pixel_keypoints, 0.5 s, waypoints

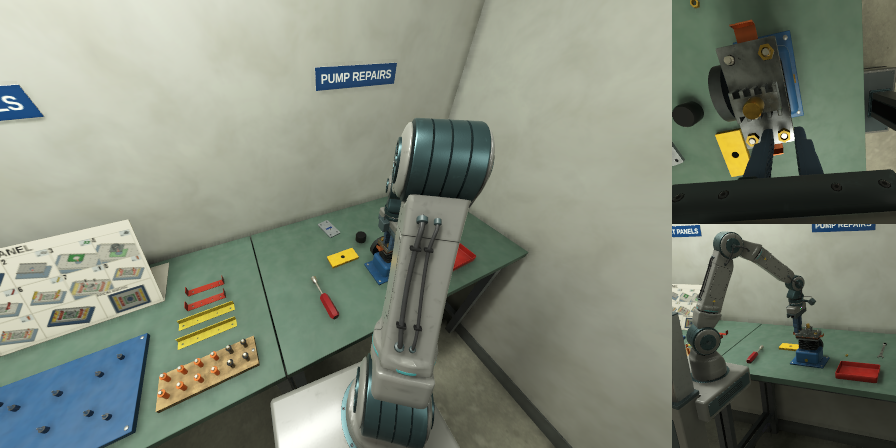R 182 66 765, 1 76 65, 33 62 -72, 22. Base. Head -20 41. Camera 726, 0 -76 -66

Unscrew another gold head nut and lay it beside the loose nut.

R557486501554523493550532507 B500500500
